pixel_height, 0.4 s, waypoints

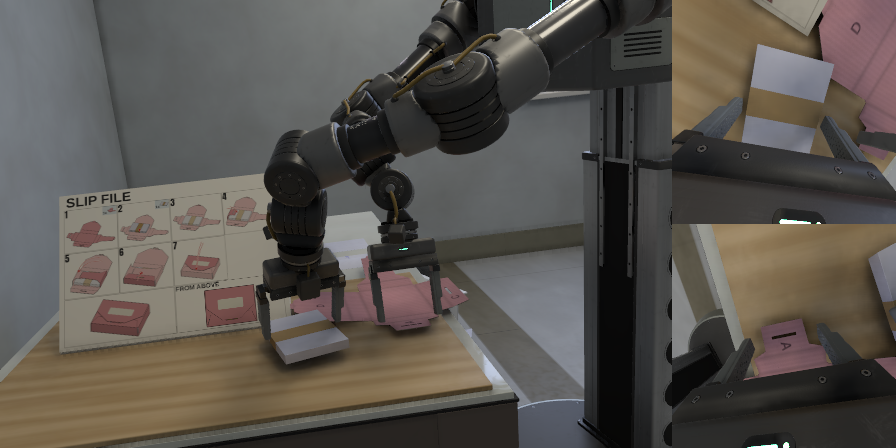R 87 388 944, 3 96 -27, -99 0 -12, 88. L -94 371 898, -11 95 29, 93 0 36, 110. Base. Camera 432, -2 23 97, 99 10 0

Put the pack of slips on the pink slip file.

R410321025500500500500 L302330043500500500500
